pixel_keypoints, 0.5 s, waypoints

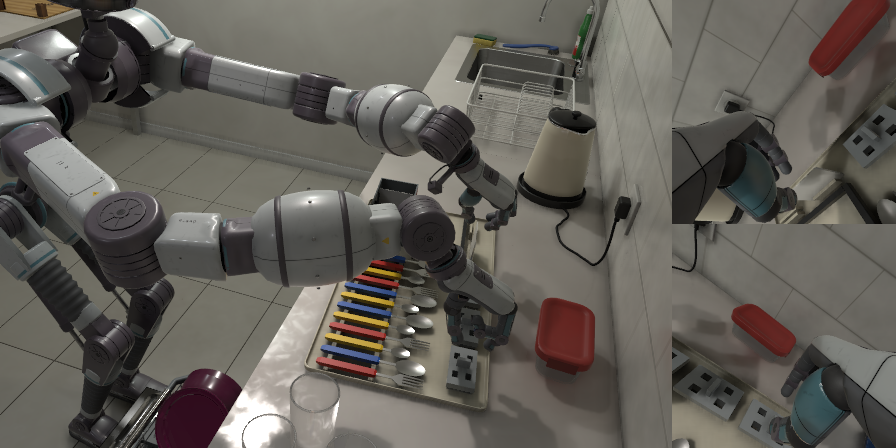R 238 197 1023, -5 83 56, 97 17 -16, 19, tips 22 31 153, 23 85 155, 8 55 93. L 312 -10 1280, -1 52 86, -97 -22 13, 20, tips 22 -38 153, 30 -78 155, 5 -79 154. Base. Camera 1699, 7 -83 -56

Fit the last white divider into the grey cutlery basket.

R650589500623665501649672500t500500501i500500500m500500501 L654468523630509521652516521t500499500i500501500m500500500 B500500500
